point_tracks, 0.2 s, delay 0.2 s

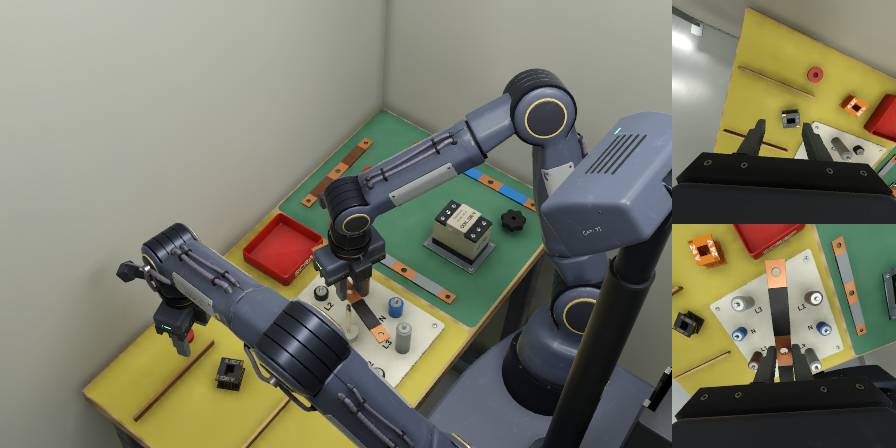R 23 110 1590, 1 62 78, 86 -41 31, 22. L -234 179 1523, 1 62 79, 36 -74 57, 52. Base. Camera 1458, -1 -62 -78
0: (348.7, 245.0, 1.496)
1: (338.1, 292.8, 1.583)
2: (359.1, 282.3, 1.596)
10: (181.2, 291.9, 1.428)
11: (201.1, 315.7, 1.543)
12: (181.3, 351.2, 1.502)
base: (0.000, 0.000, 0.000)

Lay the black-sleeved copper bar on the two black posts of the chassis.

0: (345.2, 255.3, 1.500)
1: (339.8, 300.0, 1.590)
2: (350.1, 295.0, 1.597)
10: (181.2, 291.8, 1.428)
11: (201.0, 315.7, 1.543)
12: (181.2, 351.2, 1.502)
